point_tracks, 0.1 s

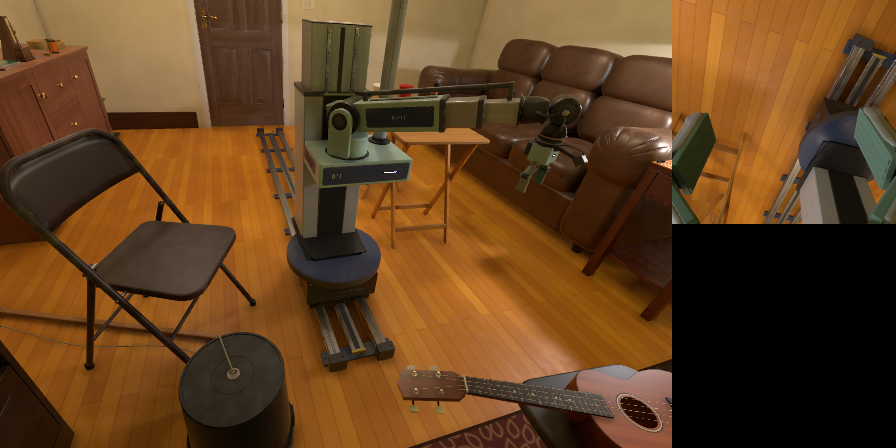R 582 -112 977, -7 83 56, -79 29 -53, 96. Base. Camera 1165, 7 -83 -55
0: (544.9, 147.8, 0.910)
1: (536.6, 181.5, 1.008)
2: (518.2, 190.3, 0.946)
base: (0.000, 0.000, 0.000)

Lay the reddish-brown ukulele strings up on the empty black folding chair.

0: (551.7, 169.6, 0.865)
1: (539.1, 202.0, 0.966)
2: (527.0, 214.5, 0.897)
